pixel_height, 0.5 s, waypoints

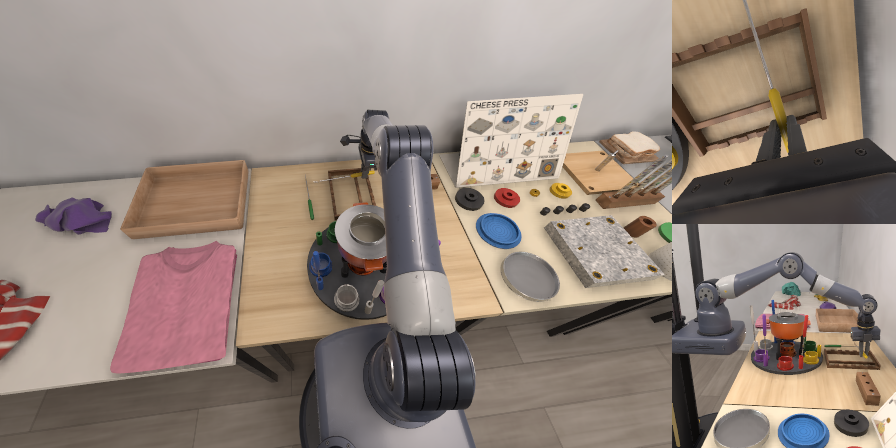R 104 702 732, -6 100 8, -12 -8 99, 12. Base. Head -7 54. Camera 765, 0 81 58, 100 0 0

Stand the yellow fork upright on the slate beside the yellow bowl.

R364160173505503438488 B500500500
